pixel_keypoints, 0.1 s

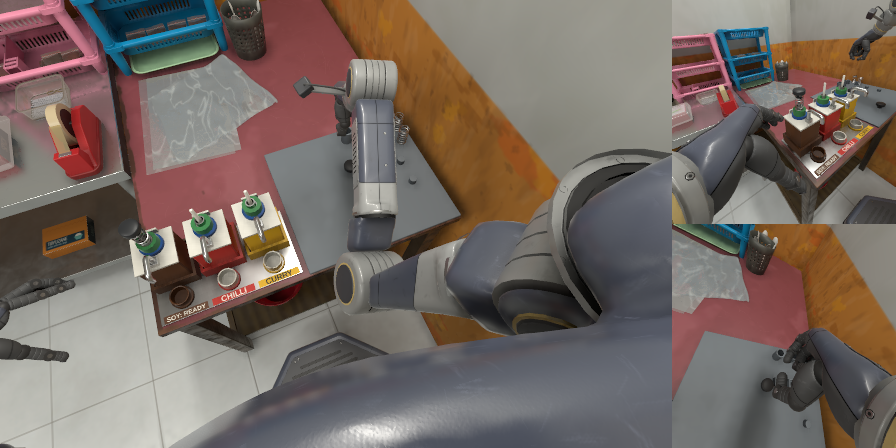R 7 -221 730, -12 45 88, -5 -89 45, 8, tips 17 31 106, 18 63 108, 6 44 74, -10 40 66, -22 39 60. L -464 163 556, 55 11 83, 8 98 -18, 96, tips 15 12 123, 21 -106 124, 4 -106 125, -13 -107 122, -28 -104 102. Base. Head -22 64. Camera 764, 0 -44 -90

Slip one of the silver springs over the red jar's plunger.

R518278528515352524514335528t500500500i500500500m500500499r500500500l501501499 L131659500
